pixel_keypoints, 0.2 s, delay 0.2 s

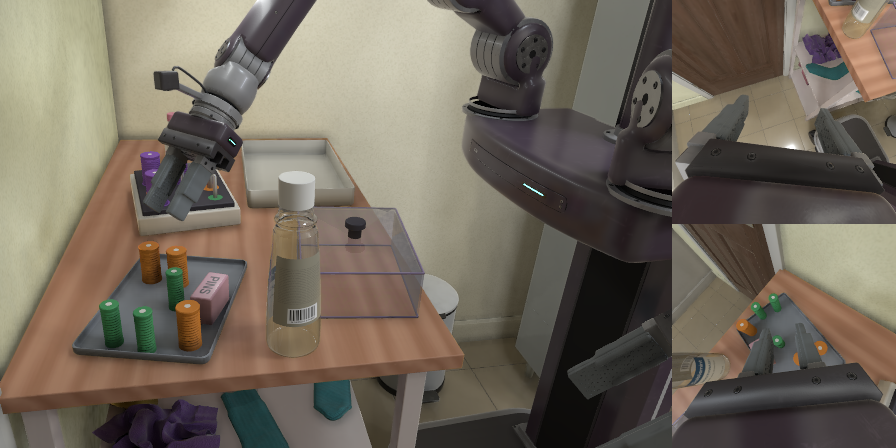R -221 -25 714, -41 89 -22, -84 -27 46, 33. L 207 151 428, -72 58 39, 25 -31 92, 94. Camera 440, 5 -90 -43

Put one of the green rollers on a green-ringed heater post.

R372404498351532495320517490 L888672500749724500777858500
